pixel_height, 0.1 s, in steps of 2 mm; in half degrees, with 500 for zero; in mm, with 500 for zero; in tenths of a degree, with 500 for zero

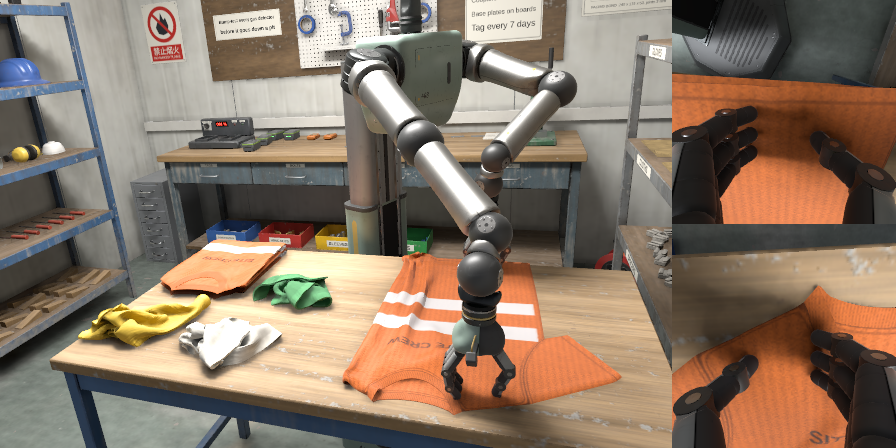R 216 630 817, -1 100 1, -95 -1 30, 52, tips 0 -35 145, 23 35 146, 0 35 146, -23 35 147. L 382 630 1368, -1 100 0, 96 1 -29, 53, tips 0 36 144, 23 -35 146, 0 -35 146, -23 -35 146. Base. Camera 1449, -3 33 94, 100 8 0

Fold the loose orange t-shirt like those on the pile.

R476387408500500500467t500525492i500486497m500486497r500486497 L485262408500500500467t500475493i500514497m500514497r500514497 B500500500
